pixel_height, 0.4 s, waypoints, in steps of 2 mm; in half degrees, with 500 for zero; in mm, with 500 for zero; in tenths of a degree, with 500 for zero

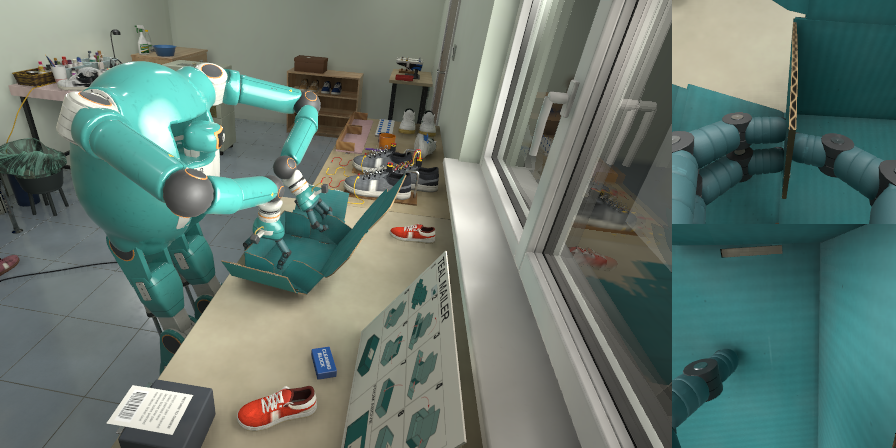R -156 697 983, -6 100 2, -94 -6 32, 65, tips 0 -41 143, 12 42 143, -12 41 143. L 18 660 1127, 61 77 -19, -30 0 -95, 0, tips 0 10 129, 12 -5 129, -12 -5 131. Base. Camera 1476, 3 49 87, 100 -6 0

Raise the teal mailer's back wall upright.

R265264383501500505503t500496502i500499500m500499500 L321233395501500502500t500486489i500512493m500512491 B500500500
